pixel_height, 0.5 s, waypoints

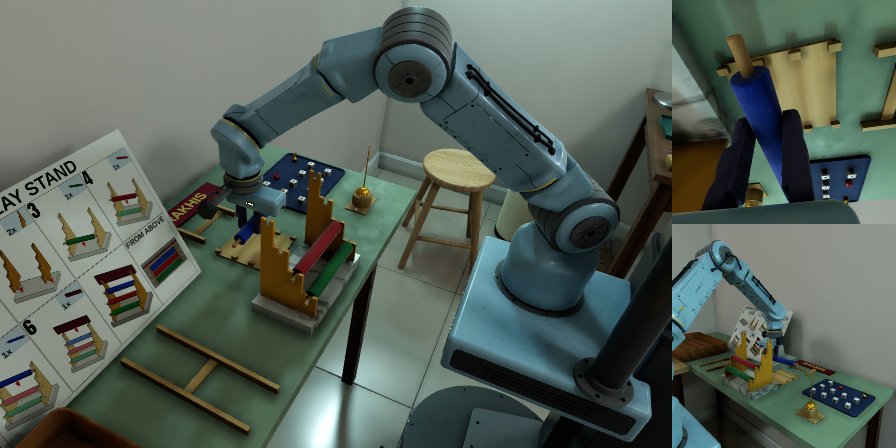R -117 621 797, 2 100 4, -92 0 38, 22. Base. Camera 711, 6 61 79, 100 -9 0

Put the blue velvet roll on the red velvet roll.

R276181210518499491478 B500500500
